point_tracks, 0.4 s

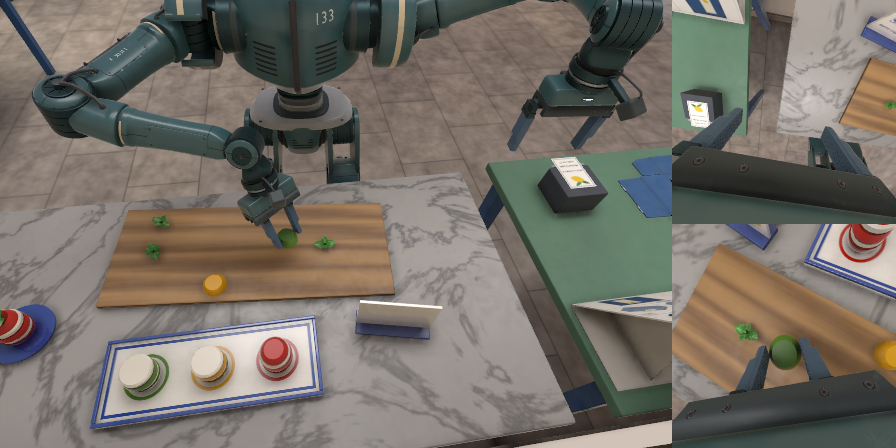R -105 23 770, 28 76 58, -70 58 -42, 44. L 378 -147 652, -3 58 82, -100 4 -6, 110. Base. Camera 1585, 3 -58 -82
0: (263.5, 187.4, 0.700)
1: (296.9, 225.2, 0.783)
2: (274.2, 242.8, 0.757)
10: (584.8, 81.2, 0.554)
11: (510.4, 141.8, 0.648)
12: (580.0, 140.2, 0.656)
base: (0.000, 0.000, 0.000)

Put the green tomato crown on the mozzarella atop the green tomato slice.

0: (238.8, 196.7, 0.655)
1: (275.3, 239.5, 0.732)
2: (247.5, 255.4, 0.710)
10: (584.7, 81.3, 0.554)
11: (510.3, 141.9, 0.648)
12: (579.9, 140.3, 0.656)
